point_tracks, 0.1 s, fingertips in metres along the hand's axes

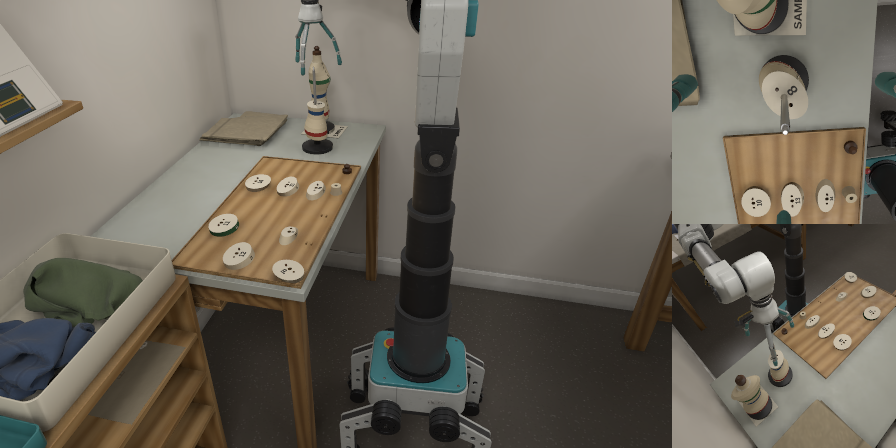R -81 -565 1843, 3 84 54, 65 39 -65, 174, tips 0 -91 200, 82 47 200, -82 47 200. Base. Camera 1652, -3 -84 -55
0: (310.3, 28.0, 1.778)
1: (295.6, 58.2, 1.905)
2: (329.9, 68.8, 1.780)
3 thumb: (0.000, -0.091, 0.200)
4 index: (0.082, 0.047, 0.200)
5 middle: (-0.082, 0.047, 0.200)
base: (0.000, 0.000, 0.000)

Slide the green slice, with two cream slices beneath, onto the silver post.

0: (310.3, 28.0, 1.778)
1: (295.5, 58.1, 1.906)
2: (330.0, 68.9, 1.780)
3 thumb: (0.000, -0.096, 0.200)
4 index: (0.084, 0.049, 0.200)
5 middle: (-0.084, 0.049, 0.200)
